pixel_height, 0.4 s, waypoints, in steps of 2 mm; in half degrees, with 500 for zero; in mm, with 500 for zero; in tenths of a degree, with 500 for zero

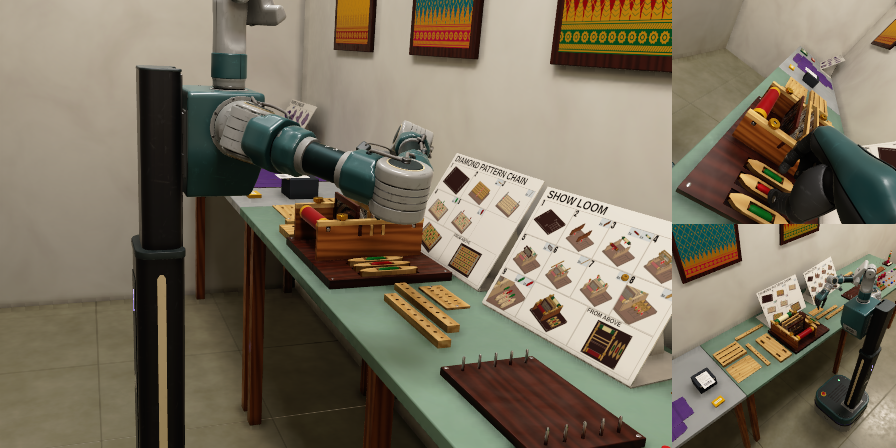R 110 366 1564, -6 99 11, -32 -12 94, 11, tips 16 28 125, 15 66 125, 7 43 74, -10 40 66, -21 39 59. Base. Camera 1348, 1 25 97, 100 -5 0

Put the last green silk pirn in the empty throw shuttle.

done
